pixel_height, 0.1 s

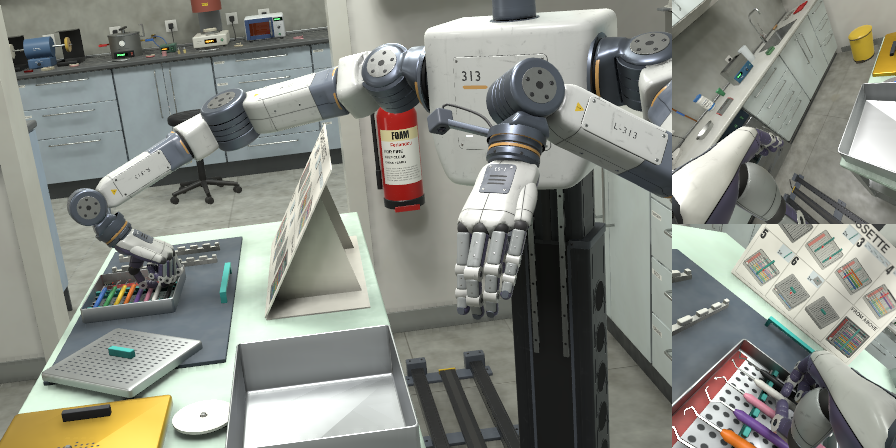R -415 607 1641, 0 100 4, 99 0 11, 0, tips 18 35 106, 19 54 108, 7 44 67, -10 41 60, -21 40 55. L 130 383 940, 0 100 0, 52 0 86, 96, tips 15 12 123, 21 -106 124, 4 -106 125, -13 -107 122, -28 -104 102. Base. Camera 631, -3 30 95, 99 11 0

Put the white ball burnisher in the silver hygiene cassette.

R161289023500500500501t500501500i500499500m500500500r500500499l500500499 L488284248 B500500500
